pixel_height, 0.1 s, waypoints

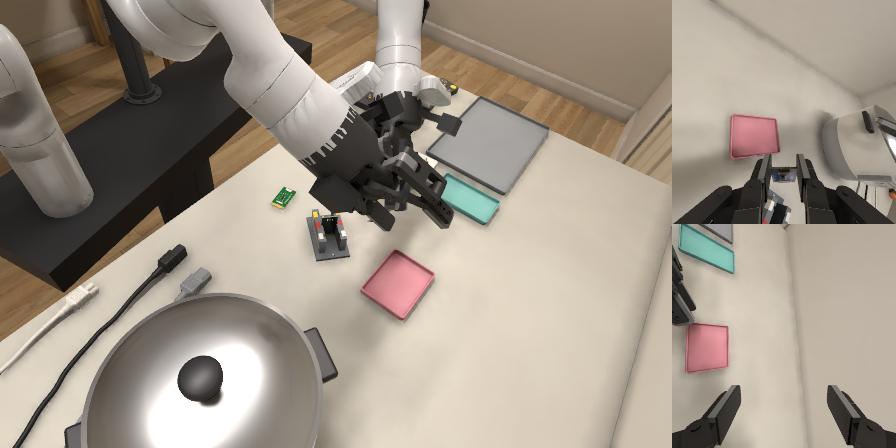R 121 361 307, 75 64 -18, 50 -72 -48, 85. L 138 464 441, 4 61 -79, -57 -64 -52, 27. Camera 603, 7 78 63, 100 -10 0

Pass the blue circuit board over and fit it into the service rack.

R410217242500500501500 L379192138501512477473
